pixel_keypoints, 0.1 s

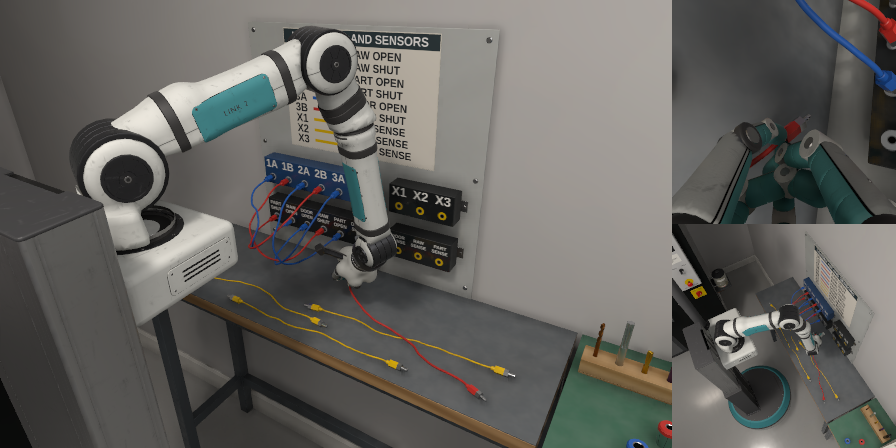R 29 130 1283, -22 33 92, 92 -25 31, 14, tips 0 -9 146, -14 4 120, 15 22 108, -6 7 148, 20 7 92. Base. Camera 1646, -4 -89 -46

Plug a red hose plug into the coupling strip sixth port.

R519552494505570498512568493t500510494i499501498m500500500r506485491l500500502 B500500500
